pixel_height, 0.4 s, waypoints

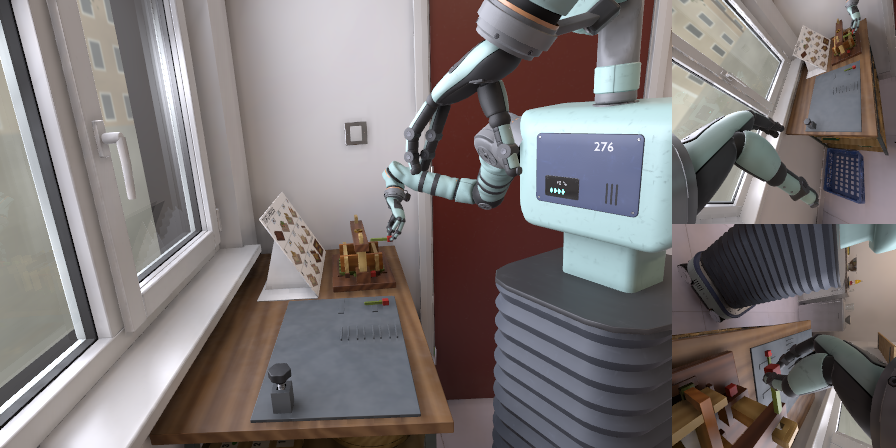R 133 389 1233, -49 87 -4, 32 14 -94, 0, tips 24 32 104, 19 56 105, 5 29 64. L 124 63 418, 0 100 0, 72 0 -70, 81, tips 13 10 103, 18 -89 104, 3 -90 105. Base. Camera 557, -2 27 96, 100 8 0

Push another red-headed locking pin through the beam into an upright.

R384235168500500500500t500509496i499491498m500500500 L462163494 B500500500
